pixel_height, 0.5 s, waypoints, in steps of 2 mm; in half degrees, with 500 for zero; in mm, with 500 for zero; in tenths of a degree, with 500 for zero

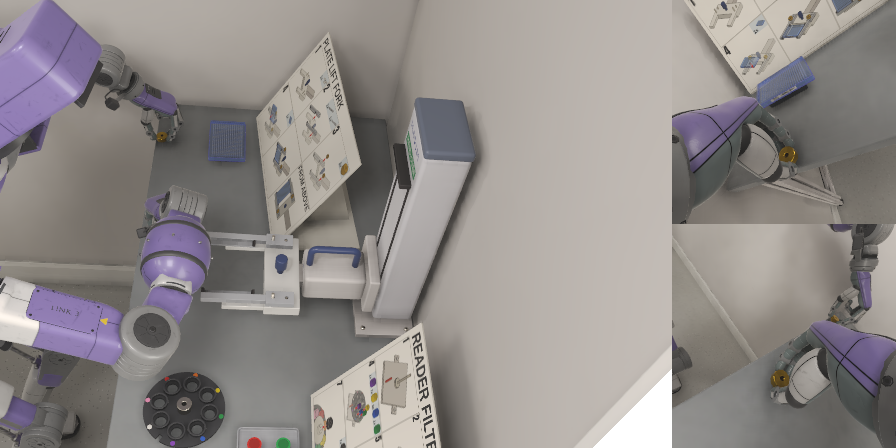R -202 1209 958, 0 100 0, -49 0 87, 22, tips 15 27 124, 24 64 126, 6 64 125, -10 40 66. L -246 1208 1262, 0 100 0, -97 0 -25, 20, tips 15 -28 125, 24 -62 126, 6 -64 126, -10 -40 66. Base. Camera 2026, 10 76 65, 99 -14 0

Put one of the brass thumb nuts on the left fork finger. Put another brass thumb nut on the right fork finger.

R160234410500500500479t504534486i498482494m500483493r500500497 L161133411500500500481t503468488i497517494m499514494r500500497 B500500500
